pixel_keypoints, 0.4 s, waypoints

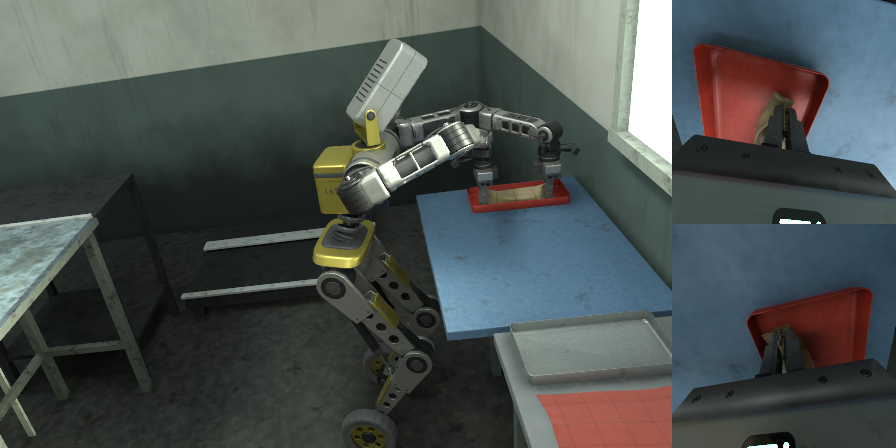R 485 -79 1893, 15 88 46, 7 -47 88, 7. L 688 -100 1867, 15 88 46, -7 47 -88, 6. Base. Camera 897, -15 -88 -46

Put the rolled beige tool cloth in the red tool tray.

R644417500646468503645465498 L710406501711458503710455498 B500500500
